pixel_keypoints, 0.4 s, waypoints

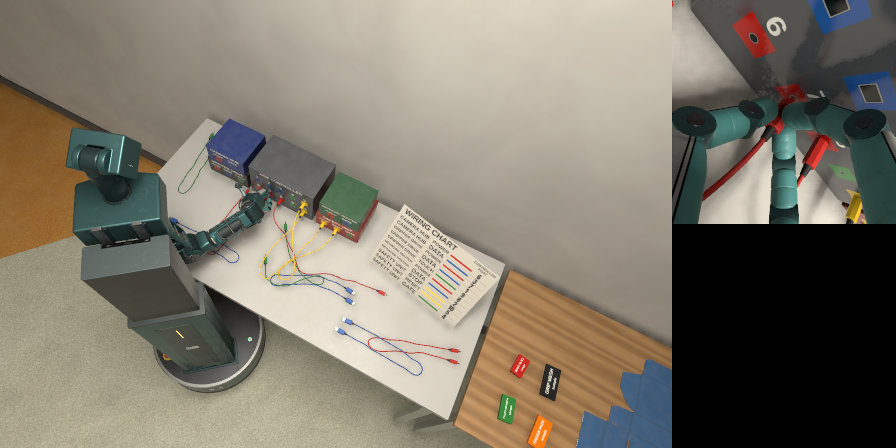R -291 -111 1837, 33 -31 89, 93 -1 -36, 8, tips 0 -14 152, 7 4 148, -12 7 152. Base. Camera 2449, 8 -46 -88

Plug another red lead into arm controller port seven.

R415470502429459500432459503t499508496i499499500m509490494 B500500500
